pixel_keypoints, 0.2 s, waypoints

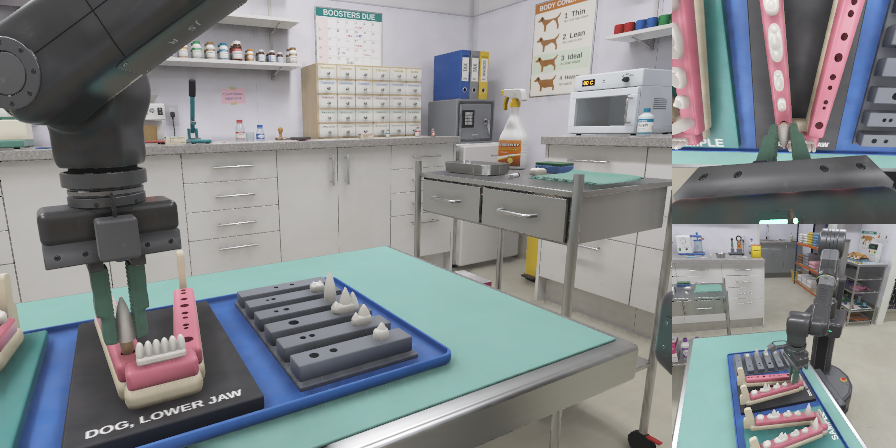R -205 99 434, 2 98 21, 83 -13 53, 16. Base. Camera 269, -2 -98 -21

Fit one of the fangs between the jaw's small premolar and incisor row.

R275486505280670515302662495 B500500500
